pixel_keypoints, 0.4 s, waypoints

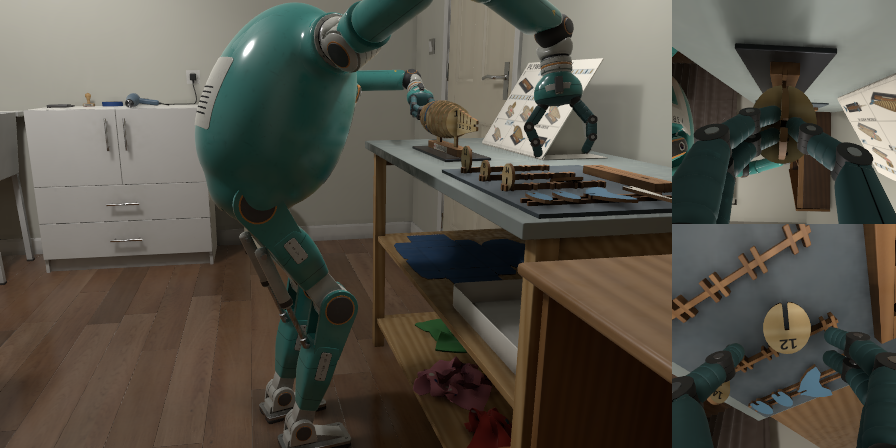R 451 -153 1154, 6 100 -2, 95 -7 -30, 73, tips 0 -45 145, 12 44 147, -12 44 147. L 299 -354 1867, 14 66 -74, 99 -5 14, 4, tips 0 10 146, 12 -10 146, -12 -10 147. Base. Camera 1017, -1 -97 -24

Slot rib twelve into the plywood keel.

R722311496703403495748397499t500500500i500500500m500501500 L582307500592335500588335501t500481490i500512495m500513495 B500500500
